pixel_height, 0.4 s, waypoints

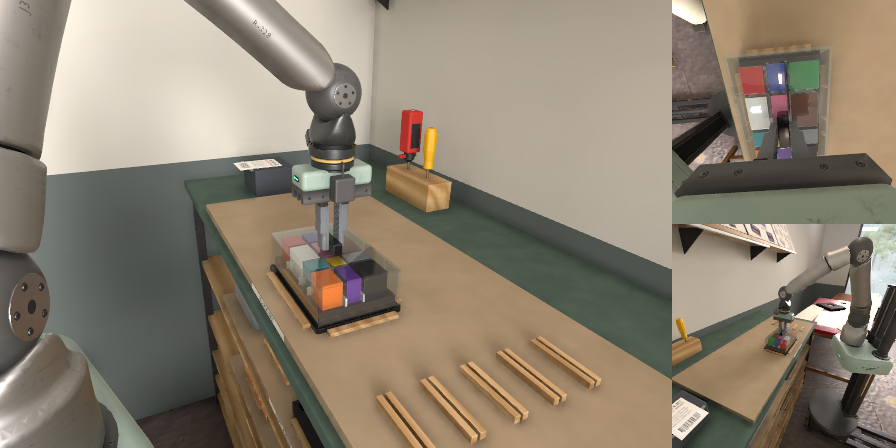R -4 296 634, -1 100 0, 90 0 44, 15. Base. Camera 401, 1 39 92, 100 -1 0

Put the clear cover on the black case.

R330239105500500500513 B500500500
